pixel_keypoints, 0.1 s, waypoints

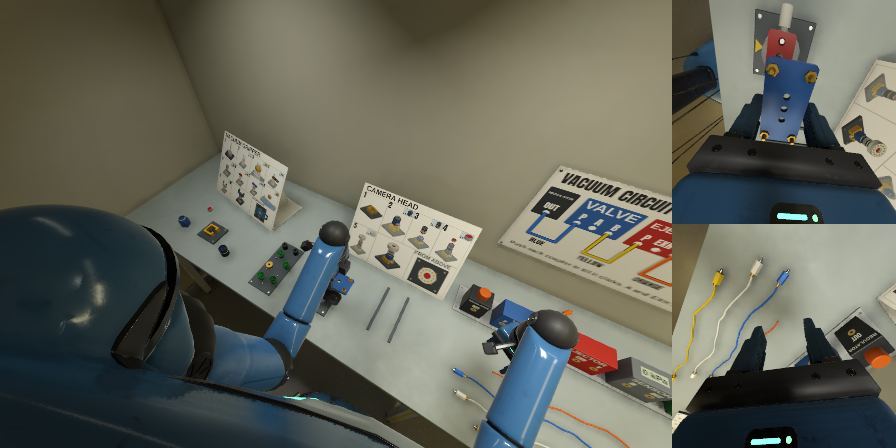R 427 350 688, 0 64 77, -32 -73 60, 54. L -6 170 830, -1 63 77, 52 -66 55, 58. Base. Camera 916, 0 -64 -77

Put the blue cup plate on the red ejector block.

R685677499670718500650675500 L477540513485559507474583514 B500500500
